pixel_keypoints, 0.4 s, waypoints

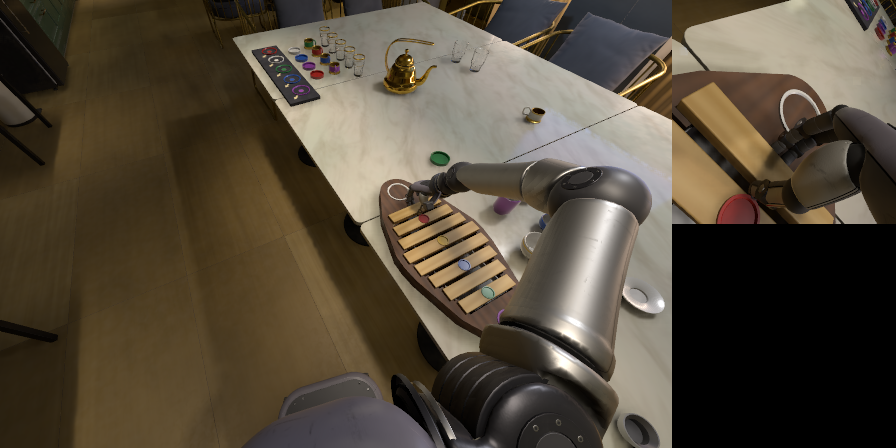R 238 -51 791, 3 66 75, -48 -65 59, 28, tips 14 18 106, 18 59 106, 3 58 106, -8 34 55. Base. Head -15 55. Camera 675, 0 -57 -82

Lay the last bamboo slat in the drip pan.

R586426500585483494570464505t498492499i500507500m500508500r500500500 B500500500
